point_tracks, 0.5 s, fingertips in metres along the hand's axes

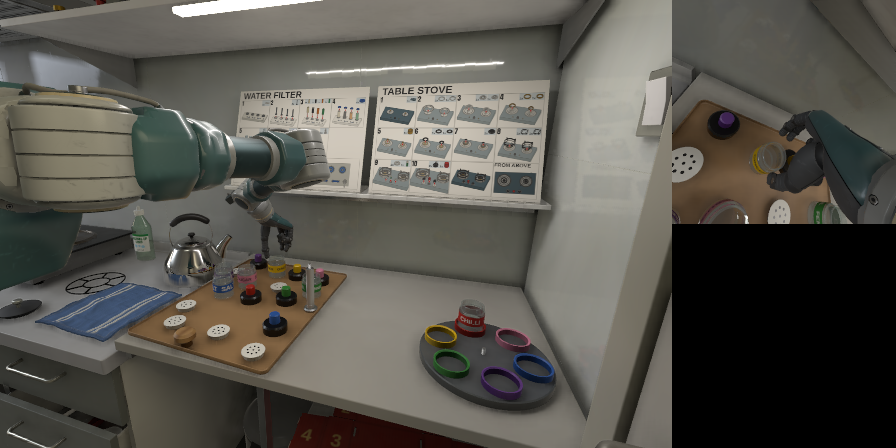R -188 82 1023, -1 96 27, 55 -22 81, 60, tips 14 9 125, 24 84 125, 6 84 125, -10 40 66, -21 39 59. Base. Camera 1303, 0 -96 -27
0: (273.2, 211.9, 0.991)
1: (265.6, 253.1, 0.991)
2: (283.5, 245.8, 1.055)
3 thumb: (0.014, 0.009, 0.125)
4 index: (0.024, 0.084, 0.125)
5 middle: (0.006, 0.084, 0.125)
6 ring: (-0.010, 0.040, 0.066)
7 little: (-0.021, 0.039, 0.059)
base: (0.000, 0.000, 0.000)

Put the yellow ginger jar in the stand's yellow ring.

0: (274.0, 219.5, 0.999)
1: (268.0, 259.7, 1.003)
2: (282.9, 253.2, 1.058)
3 thumb: (0.015, 0.015, 0.125)
4 index: (0.024, 0.077, 0.125)
5 middle: (0.006, 0.077, 0.125)
6 ring: (-0.010, 0.040, 0.065)
7 little: (-0.021, 0.039, 0.060)
